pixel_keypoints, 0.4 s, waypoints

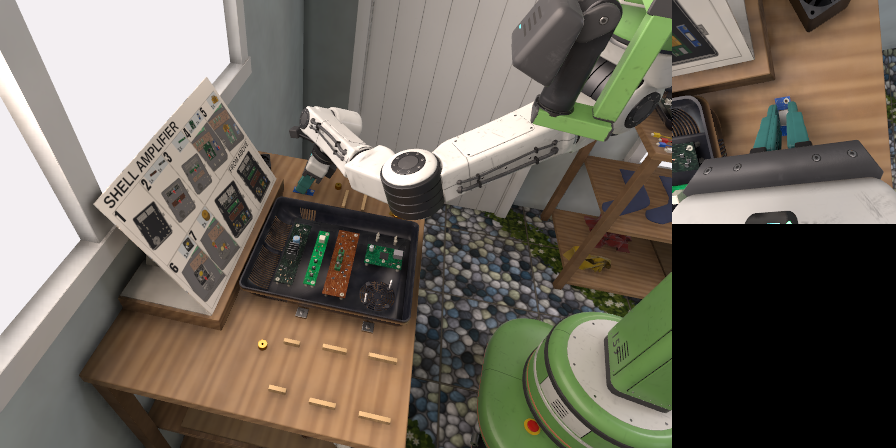R -88 -102 1134, -46 55 70, 20 -70 69, 14. Base. Camera 778, 7 -69 -72

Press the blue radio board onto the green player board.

R492364443469418450472409446 B500500500
